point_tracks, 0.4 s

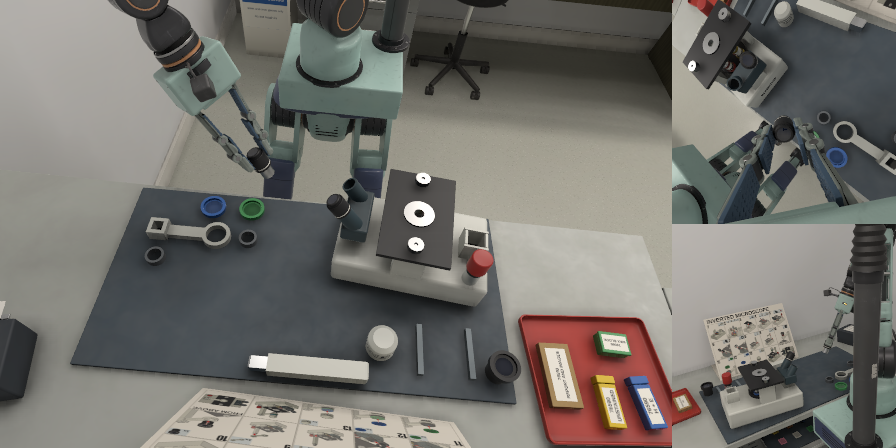R -140 -121 725, 37 59 71, -69 69 -21, 30. Base. Camera 767, 5 -56 -83
0: (209.9, 92.8, 0.640)
1: (262.4, 140.9, 0.730)
2: (240.3, 160.5, 0.720)
base: (0.000, 0.000, 0.000)

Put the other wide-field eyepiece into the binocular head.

0: (270.9, 95.2, 0.644)
1: (322.2, 140.3, 0.727)
2: (305.3, 160.3, 0.717)
